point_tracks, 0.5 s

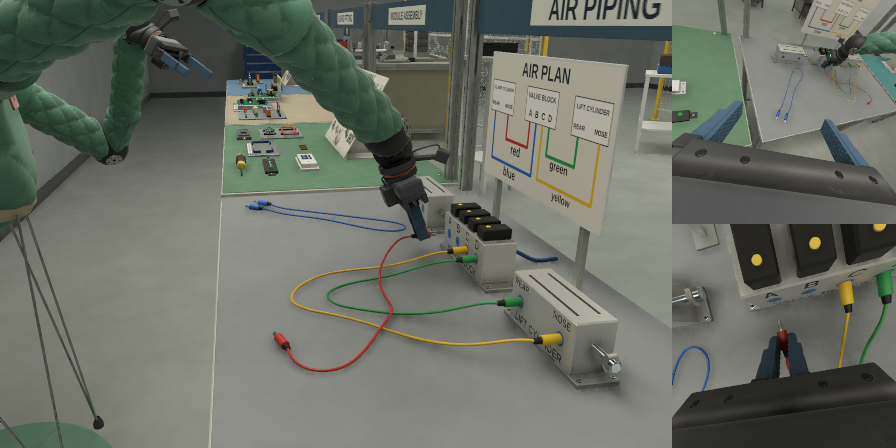R 164 15 1137, 35 86 36, 17 32 -93, 12. L -352 -381 1474, 80 60 -10, -26 18 -95, 110. Camera 434, 0 -95 -32
0: (400.2, 175.2, 1.094)
1: (417.2, 227.9, 1.152)
2: (422.2, 233.4, 1.122)
10: (158.3, 44.2, 1.486)
11: (181.6, 69.5, 1.412)
12: (207.0, 72.7, 1.535)

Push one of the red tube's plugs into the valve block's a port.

0: (404.2, 175.2, 1.095)
1: (422.0, 228.8, 1.148)
2: (425.2, 232.2, 1.129)
10: (158.5, 44.2, 1.487)
11: (181.7, 69.7, 1.413)
12: (207.1, 72.8, 1.536)
